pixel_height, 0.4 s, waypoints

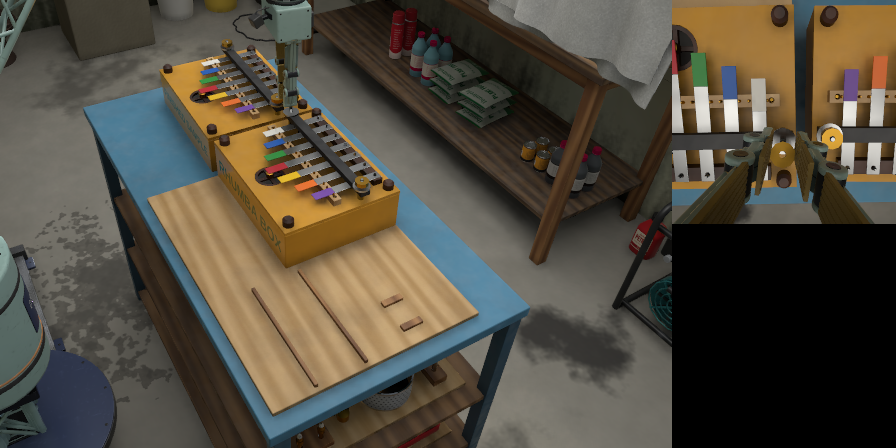R -91 864 1394, 0 100 -1, -37 1 93, 28. Base. Camera 1072, 2 68 73, 100 -3 0

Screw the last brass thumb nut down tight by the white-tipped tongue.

R286093206501500500495 B500500500
